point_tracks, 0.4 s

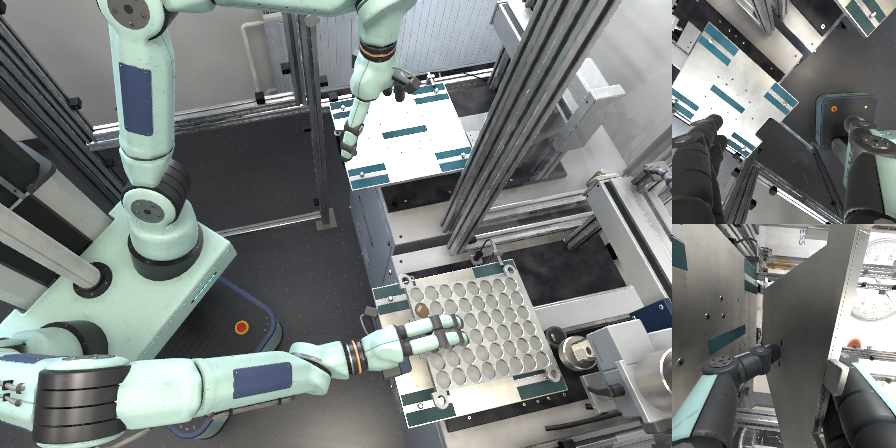R 221 202 810, 97 -20 13, 2 -48 -88, 0, tips 0 -15 177, 15 5 175, -15 3 176. L 72 -208 872, 2 44 90, -54 76 -36, 152, tips 0 92 177, 15 -91 178, -15 -91 178. Camera 913, -2 -44 -90
0: (392.3, 346.6, 0.794)
1: (452.3, 332.6, 0.818)
2: (455.1, 329.9, 0.801)
3: (0.000, -0.015, 0.177)
4: (0.015, 0.005, 0.175)
5: (-0.015, 0.003, 0.176)
10: (374.4, 74.8, 0.764)
11: (347.8, 149.3, 0.841)
12: (391.9, 91.5, 0.903)
13: (0.000, 0.092, 0.177)
14: (0.015, -0.091, 0.178)
15: (-0.015, -0.091, 0.178)

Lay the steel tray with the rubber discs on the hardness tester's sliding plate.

0: (390.8, 348.0, 0.810)
1: (450.1, 334.3, 0.832)
2: (452.7, 331.6, 0.814)
3: (0.000, 0.007, 0.167)
4: (0.015, -0.018, 0.160)
5: (-0.015, -0.022, 0.158)
10: (374.3, 74.7, 0.764)
11: (347.7, 149.2, 0.841)
12: (391.8, 91.4, 0.903)
